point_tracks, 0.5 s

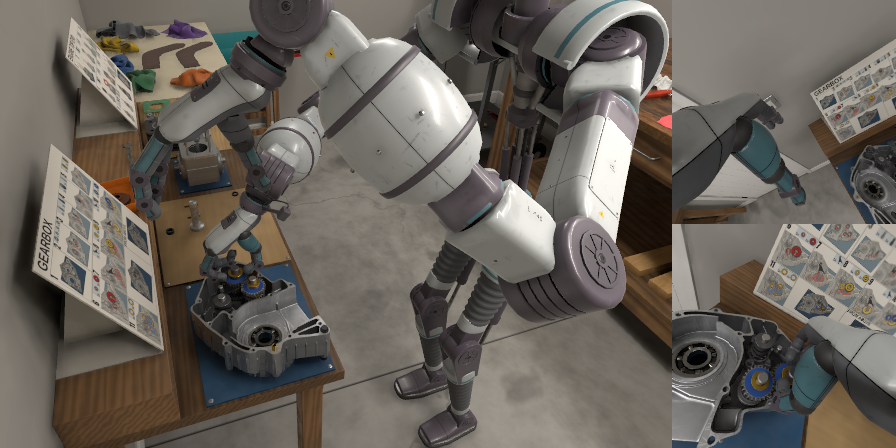R -227 118 1138, 5 82 57, -94 24 -25, 21, tips 24 29 133, 25 86 135, 9 54 91. L -166 -45 658, -3 79 62, 94 -19 29, 119, tips 22 14 152, 30 -130 154, 6 -130 154. Base. Camera 895, 3 -79 -61
0: (224.9, 232.2, 1.070)
1: (243.2, 272.9, 1.144)
2: (225.3, 277.7, 1.133)
3: (0.024, 0.029, 0.133)
4: (0.025, 0.086, 0.135)
5: (0.009, 0.054, 0.091)
10: (194.2, 102.6, 0.584)
11: (259.8, 179.4, 0.678)
12: (152.2, 198.0, 0.638)
13: (0.022, 0.014, 0.152)
14: (0.030, -0.130, 0.154)
15: (0.006, -0.130, 0.154)
base: (0.000, 0.000, 0.000)

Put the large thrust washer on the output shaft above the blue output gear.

0: (224.2, 227.1, 1.062)
1: (243.3, 268.3, 1.135)
2: (224.2, 273.4, 1.124)
3: (0.024, 0.028, 0.133)
4: (0.025, 0.089, 0.135)
5: (0.009, 0.055, 0.092)
10: (194.2, 102.7, 0.584)
11: (259.8, 179.5, 0.678)
12: (152.2, 198.1, 0.638)
